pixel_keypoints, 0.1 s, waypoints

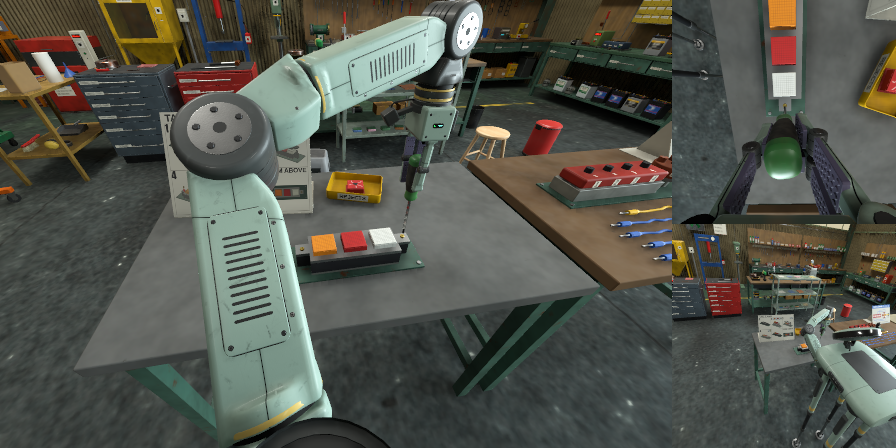R 163 -96 538, -1 78 63, -13 -63 77, 28. Base. Head -7 40. Camera 496, 0 -76 -64

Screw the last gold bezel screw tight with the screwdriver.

R590341500580438505573423496 B500500500
